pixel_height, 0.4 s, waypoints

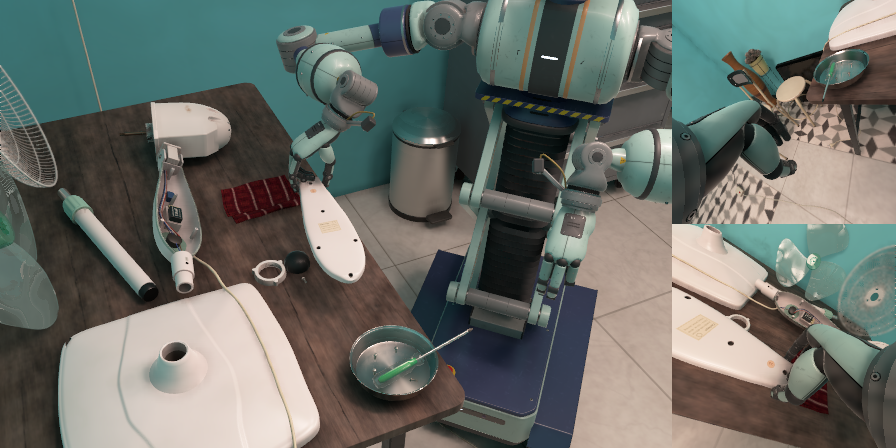R -53 879 1188, 2 100 -5, -96 1 -27, 28, tips 15 20 125, 14 80 126, 5 45 110, -11 44 113. L 365 860 877, 0 100 1, 37 0 93, 31, tips 15 -23 124, 24 -70 125, 7 -70 125, -10 -40 66. Camera 982, 0 64 77, 100 0 0

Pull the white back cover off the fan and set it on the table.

R325205051499500499485t503520495i503476495m496511508r500501500 L549280122500500500501t500500500i500500500m500500500r500500500
